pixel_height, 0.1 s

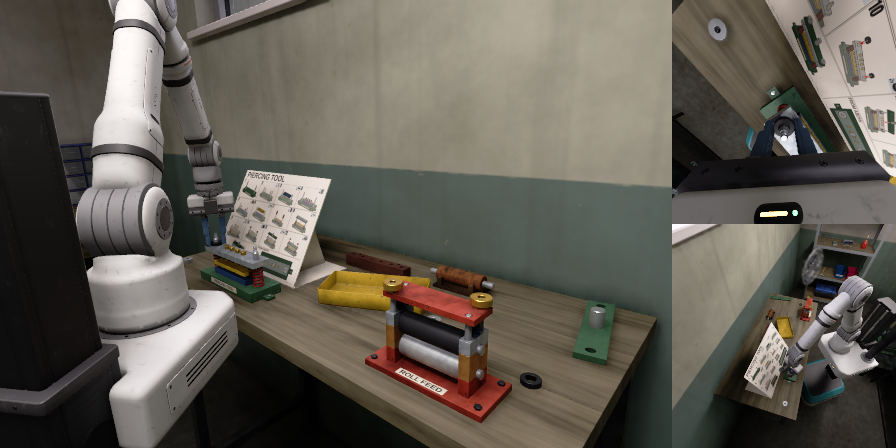R -332 299 1054, 0 100 0, 97 0 24, 28. Base. Camera 402, -1 25 97, 100 5 0

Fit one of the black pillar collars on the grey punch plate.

R215236108500500500514 B500500500
